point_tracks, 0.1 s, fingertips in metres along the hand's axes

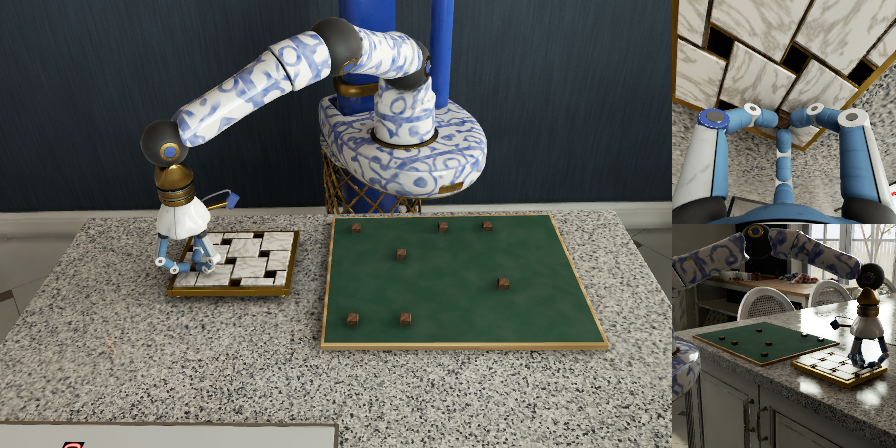R -257 80 1088, 5 83 56, -6 56 -83, 15, tips 0 -16 132, 14 8 132, -13 7 132. Base. Camera 694, -5 -82 -56
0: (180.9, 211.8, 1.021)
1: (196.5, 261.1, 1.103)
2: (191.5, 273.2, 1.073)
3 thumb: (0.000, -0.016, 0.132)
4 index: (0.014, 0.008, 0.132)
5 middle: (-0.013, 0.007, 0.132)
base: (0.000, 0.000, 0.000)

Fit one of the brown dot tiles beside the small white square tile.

0: (181.0, 212.1, 1.021)
1: (195.5, 263.9, 1.097)
2: (192.6, 270.8, 1.080)
3 thumb: (0.000, -0.014, 0.131)
4 index: (0.010, 0.006, 0.130)
5 middle: (-0.009, 0.005, 0.130)
